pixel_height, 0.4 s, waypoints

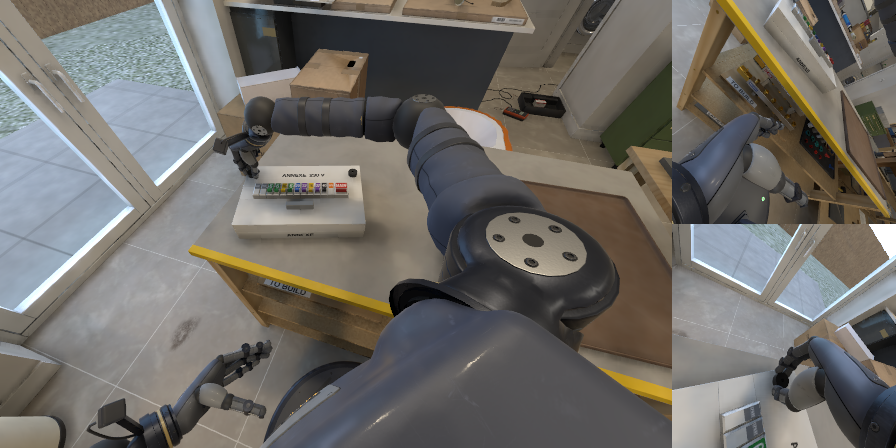R -240 467 541, 1 100 0, -77 0 63, 17, tips 15 29 124, 23 60 125, 7 63 125, -10 43 56, -22 42 51. L -134 524 55, 98 18 9, 16 -42 -89, 96, tips 15 12 123, 21 -106 124, 4 -106 125, -13 -107 122, -28 -104 102. Base. Head -43 53. Camera 547, 0 80 61, 100 0 0

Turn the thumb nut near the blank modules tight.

R250170081501594500485t502515496i499494498m499493497r500500500l501499500 L261374023 B500500500 E500500
